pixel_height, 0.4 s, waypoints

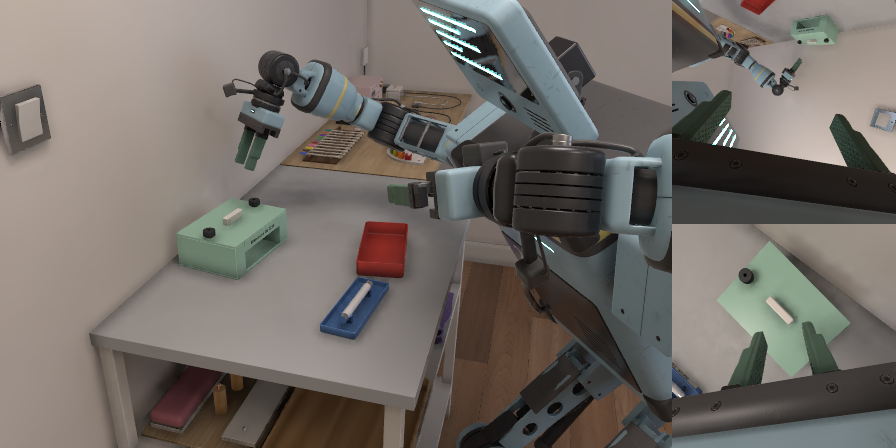R -197 479 1331, -36 90 -23, -53 1 85, 40. L 122 277 682, -28 34 90, -95 1 -30, 110. Base. Camera 683, 0 43 90, 100 0 0

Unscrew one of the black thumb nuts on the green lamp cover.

R251179145520525458500 L444186406 B500500500
